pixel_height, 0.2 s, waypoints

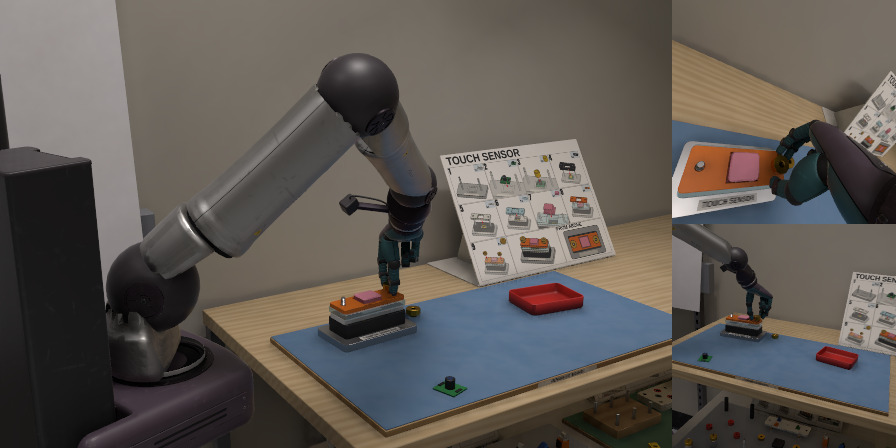R 94 473 1321, -1 100 -2, -9 1 100, 32, tips 15 23 124, 24 70 126, 7 70 126, -10 41 65, -22 40 58. Base. Camera 571, 0 26 96, 100 1 0

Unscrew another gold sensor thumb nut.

R390282098501550499499t500500500i500500500m500500500r500500500l500500500 B500500500
